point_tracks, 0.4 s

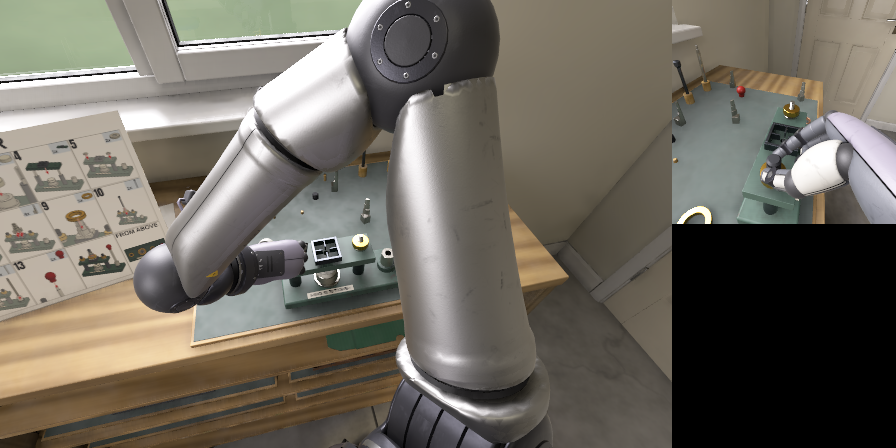R -76 38 499, -4 -1 100, 100 -2 4, 5, tips 12 27 105, 13 52 106, 5 37 57, -8 35 51. Base. Head -42 48. Camera 1338, 0 -67 -74
0: (276.4, 255.6, 0.379)
1: (279.4, 247.3, 0.498)
2: (295.1, 247.0, 0.499)
3: (0.012, 0.027, 0.105)
4: (0.013, 0.052, 0.106)
5: (0.005, 0.037, 0.057)
6: (-0.008, 0.035, 0.051)
base: (0.000, 0.000, 0.000)
head: (-0.738, 0.837)

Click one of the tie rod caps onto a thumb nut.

0: (273.0, 248.9, 0.374)
1: (275.6, 244.9, 0.493)
2: (297.5, 244.8, 0.494)
3: (0.013, 0.019, 0.105)
4: (0.013, 0.059, 0.105)
5: (0.005, 0.037, 0.059)
6: (-0.008, 0.034, 0.053)
